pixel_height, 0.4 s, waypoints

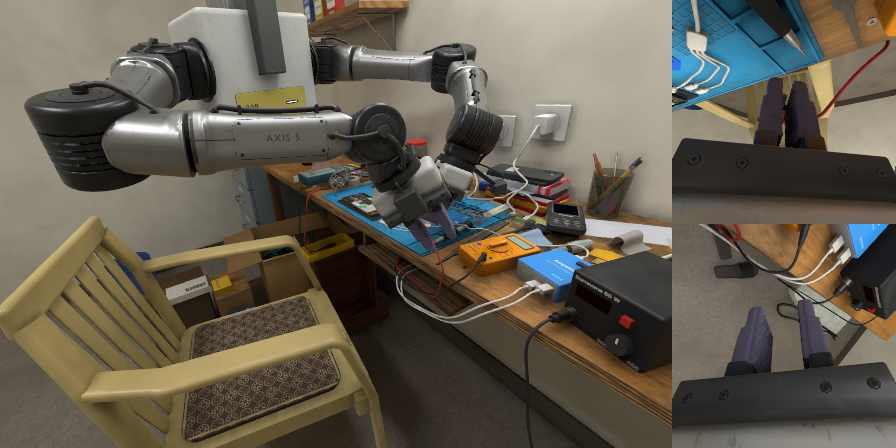R 129 222 412, 52 85 -6, 83 -52 -19, 26. L 165 264 565, -42 91 -6, -15 -13 -98, 7. Base. Camera 331, -4 43 90, 100 10 0

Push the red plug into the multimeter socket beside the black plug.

R419220113494482480500 L432215068507486529493 B500500500
